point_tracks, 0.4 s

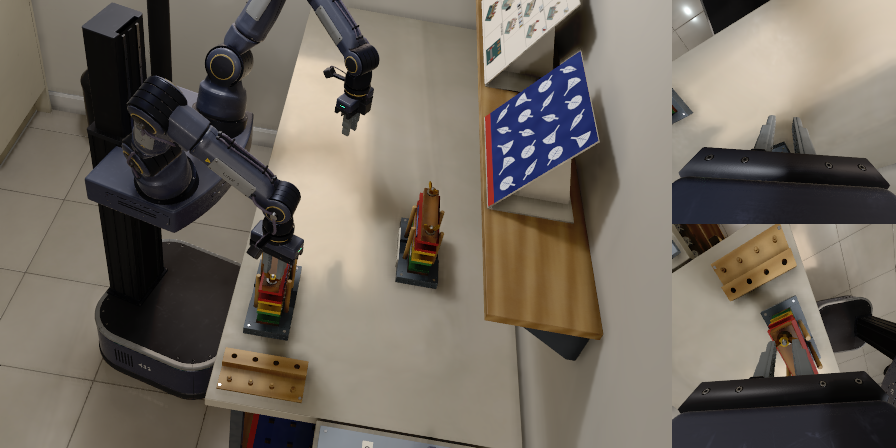R -142 105 1705, -13 67 73, -88 -41 22, 23. L 37 -263 2043, -13 68 72, 59 -53 60, 24. Base. Camera 1535, 13 -68 -72
0: (276.6, 234.2, 1.618)
1: (280.9, 272.9, 1.700)
2: (264.8, 265.0, 1.710)
10: (355.0, 91.9, 1.956)
11: (353.2, 123.6, 2.056)
12: (344.0, 130.8, 2.030)
base: (0.000, 0.000, 0.000)

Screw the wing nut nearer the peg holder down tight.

0: (276.6, 233.8, 1.618)
1: (280.6, 266.7, 1.712)
2: (265.0, 271.0, 1.697)
10: (354.9, 91.9, 1.956)
11: (353.2, 123.6, 2.056)
12: (343.9, 130.8, 2.030)
